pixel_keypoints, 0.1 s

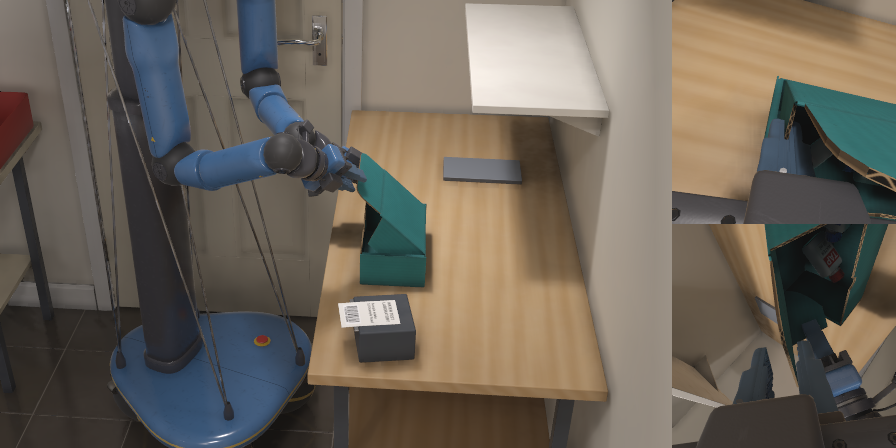R 38 -92 2010, 62 20 76, -70 58 43, 24. L 104 -80 2196, 84 49 24, -6 51 -86, 2. Base. Camera 1241, 0 -84 -54

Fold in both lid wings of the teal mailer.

R488411515526428517520436512 L500406500544453496544439505 B500500500
